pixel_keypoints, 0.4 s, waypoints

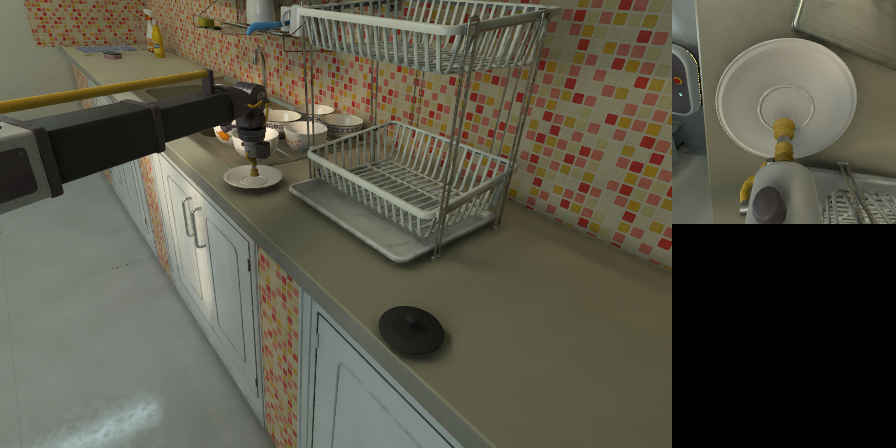R -208 -126 1036, -4 85 52, 38 -47 80, 40. Camera 1296, 6 -86 -50

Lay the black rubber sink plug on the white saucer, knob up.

R417345328429425374441398364
